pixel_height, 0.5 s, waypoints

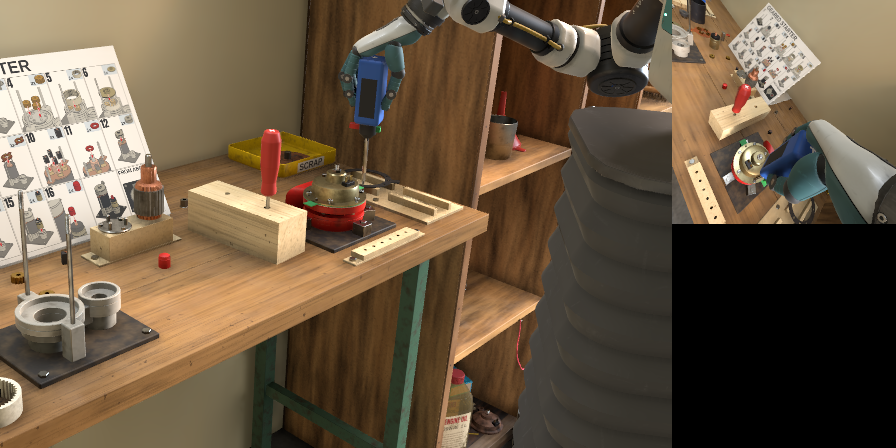R 83 335 1340, -1 100 -3, -98 0 19, 35, tips 20 25 125, 20 75 125, 3 75 125, -12 71 122, -28 72 109. Base. Camera 557, 3 38 92, 100 -7 0

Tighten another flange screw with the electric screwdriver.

R367102223498540501485t496533487i499480495m500491497r501495499l500500500 B501500500
